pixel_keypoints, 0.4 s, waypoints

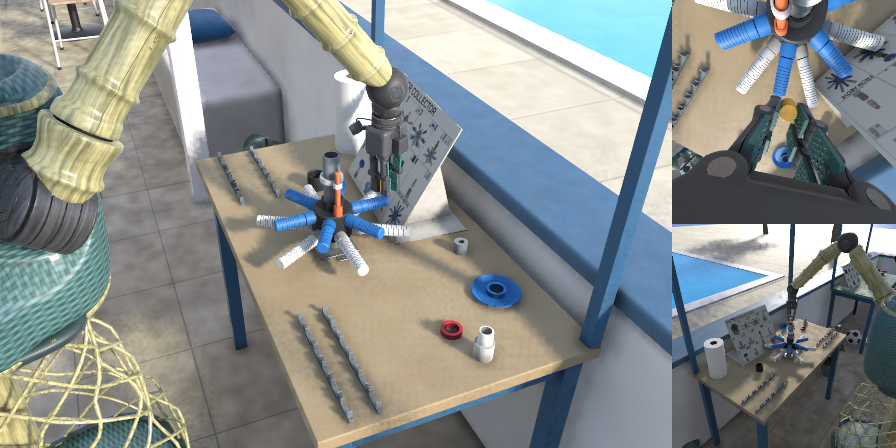R 111 -91 1433, 3 82 57, 68 -43 59, 20. Base. Camera 1775, -2 -82 -57

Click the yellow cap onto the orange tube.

R505322497501397503509395491
